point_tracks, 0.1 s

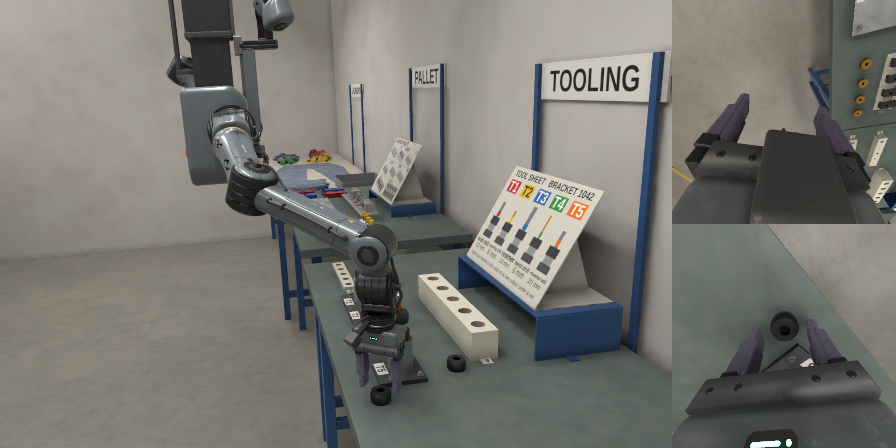R 90 320 1087, 5 97 24, -90 -6 44, 61. L -339 -204 2242, 5 97 25, 97 1 -26, 94. Base. Camera 1446, -5 -97 -25
0: (377.3, 326.3, 1.058)
1: (398.4, 384.8, 1.070)
2: (360.9, 377.2, 1.105)
10: (251.1, 145.5, 2.212)
11: (266.6, 174.1, 2.228)
12: (241.2, 174.4, 2.257)
base: (0.000, 0.000, 0.000)

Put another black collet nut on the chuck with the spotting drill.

0: (377.8, 333.1, 1.063)
1: (398.8, 391.2, 1.074)
2: (361.5, 383.5, 1.110)
10: (251.2, 145.4, 2.212)
11: (266.6, 174.1, 2.228)
12: (241.2, 174.4, 2.257)
